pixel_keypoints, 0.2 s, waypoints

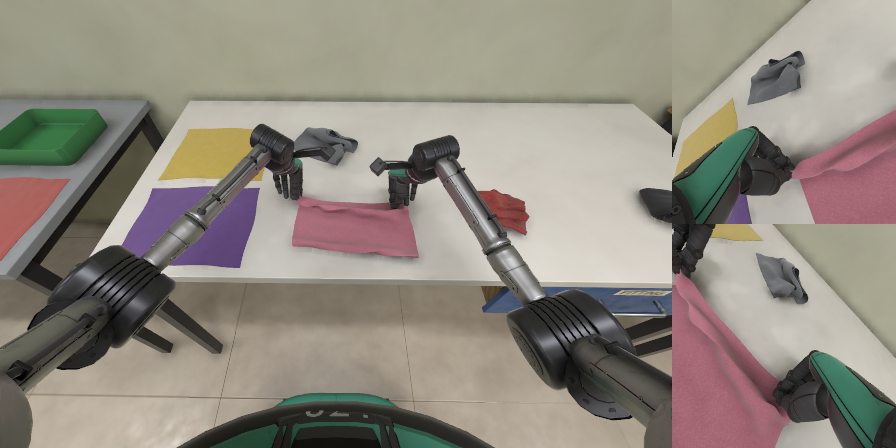R 154 -51 712, 3 74 67, -17 -66 74, 0, tips 15 46 122, 22 49 125, 3 51 126, -13 47 121, -27 49 110. L -102 -75 726, 0 74 67, 0 67 -74, 0, tips 14 -47 123, 22 -51 126, 5 -46 124, -12 -47 122, -27 -49 109. Base. Head 0 49. Camera 1359, 0 -61 -79

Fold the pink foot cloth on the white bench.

R565405504t506532481i497479489m502488493r500500500l500500500 L455391504t506466480i497524488m500508495r500500500l500500500 B500500500
